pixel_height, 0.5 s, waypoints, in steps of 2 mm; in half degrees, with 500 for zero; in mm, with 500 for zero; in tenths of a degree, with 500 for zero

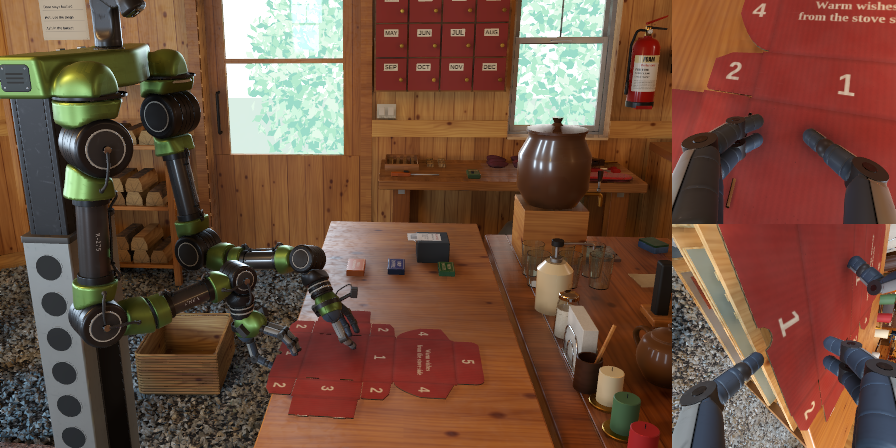R -147 826 1497, 67 71 -22, 68 -70 -23, 65, tips 0 -31 145, 12 51 147, -12 51 147. L 32 806 1572, 50 85 14, -1 17 -99, 43, tips 0 29 144, 12 -30 147, -12 -30 147. Base. Camera 1650, 0 30 95, 100 1 0

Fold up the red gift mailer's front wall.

R284357415500501501477t500502500i500478500m500478500 L350340415503500502507t500507504i500500500m500500500 B500500500
